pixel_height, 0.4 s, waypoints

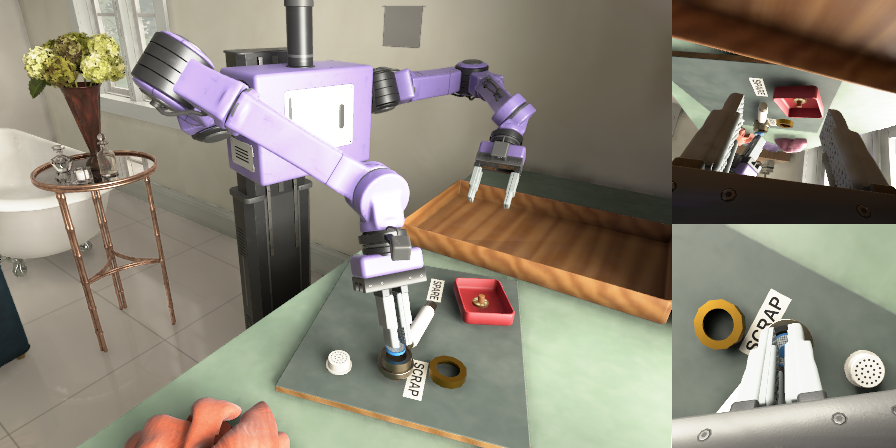R 92 417 499, 16 89 -43, -94 0 -34, 10. L 335 358 883, -33 74 -59, 87 0 -49, 65. Base. Camera 497, 0 43 90, 100 -1 0

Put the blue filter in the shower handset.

R398337078499500499498 L488197139 B500500500
